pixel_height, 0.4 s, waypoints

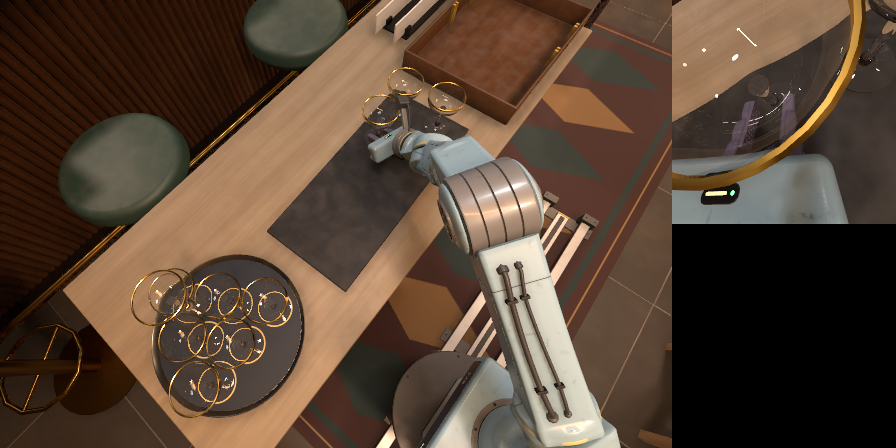R 84 695 535, -46 50 73, 85 1 53, 28. Base. Camera 731, -5 93 38, 100 5 0

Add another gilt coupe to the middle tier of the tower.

R380130035500500500500
